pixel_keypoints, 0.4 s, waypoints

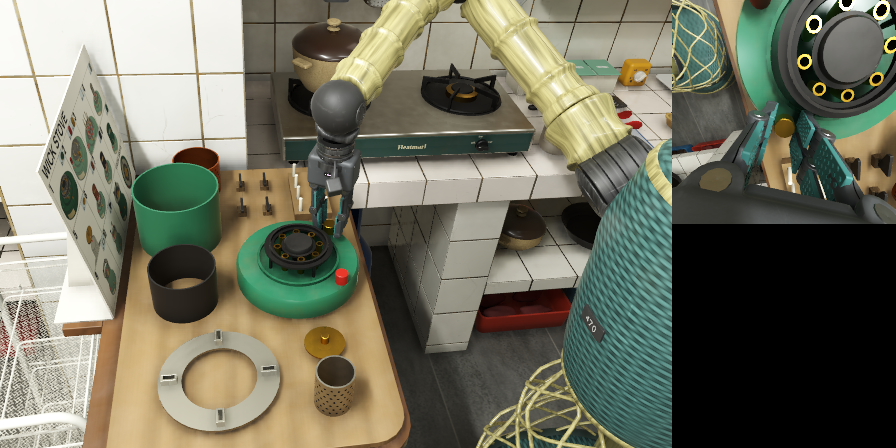R -10 -7 1142, -6 78 63, -95 -23 20, 27. Camera 800, 6 -77 -63

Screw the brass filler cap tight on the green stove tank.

R497411500505487513482497487
